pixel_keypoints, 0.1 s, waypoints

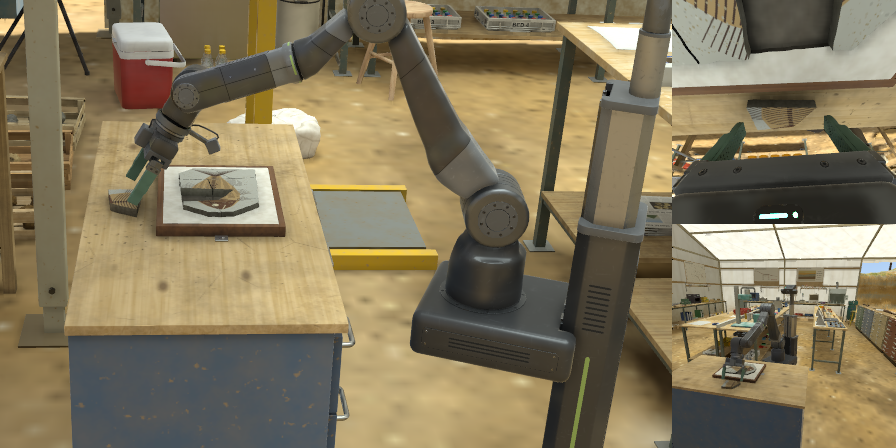R -380 -73 2111, -55 80 26, 19 41 -89, 110. Base. Camera 1770, 6 -91 -41

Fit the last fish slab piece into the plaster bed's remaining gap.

R331364501298422501300461501 B500500500
